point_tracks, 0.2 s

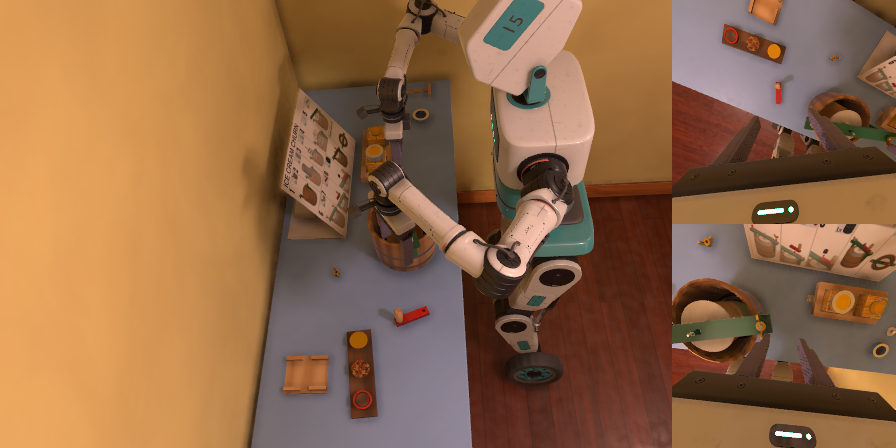R 183 -200 1820, 16 59 80, 8 -81 58, 52. L 149 55 1506, 16 58 80, -48 -66 58, 90. Base. Camera 1590, -16 -58 -79
0: (393.7, 126.6, 1.725)
1: (396.7, 164.5, 1.799)
2: (397.2, 146.5, 1.841)
10: (391.4, 216.5, 1.411)
11: (384.1, 230.5, 1.538)
12: (408.2, 261.2, 1.474)
base: (0.000, 0.000, 0.000)

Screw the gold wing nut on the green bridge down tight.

0: (395.1, 130.5, 1.715)
1: (398.3, 168.6, 1.789)
2: (398.6, 150.3, 1.831)
10: (391.5, 216.6, 1.411)
11: (384.1, 230.6, 1.538)
12: (408.2, 261.3, 1.474)
